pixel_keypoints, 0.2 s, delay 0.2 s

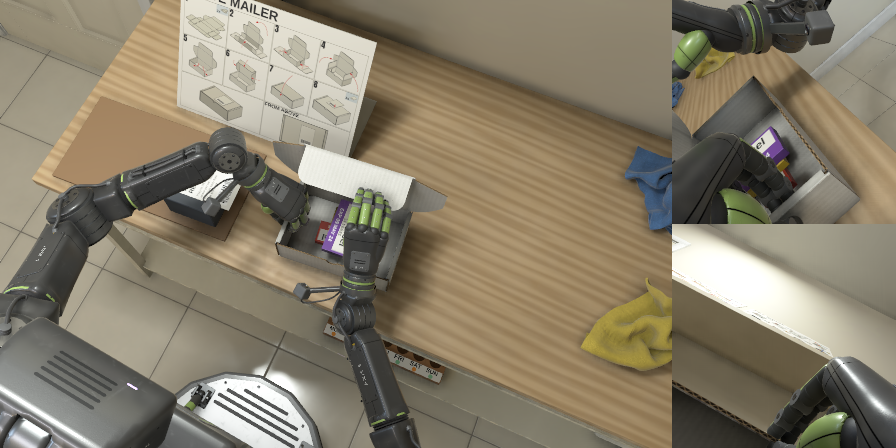R 48 -51 1148, 16 -91 39, -1 -40 -92, 0, tips 14 37 124, 19 50 125, 4 52 125, -13 52 122, -27 50 109. L -99 -2 1282, 4 38 93, -89 -41 20, 4, tips 15 -37 124, 21 -57 125, 5 -55 125, -13 -52 122, -28 -52 109. Base. Camera 2058, 0 -37 -93

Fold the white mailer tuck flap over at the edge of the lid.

R516533470524456489525445491t500499500i499501500m500501500r500501500l500501500 L443461502446495501455500502t500501500i500499500m500499500r500499500l500499500 B500500500
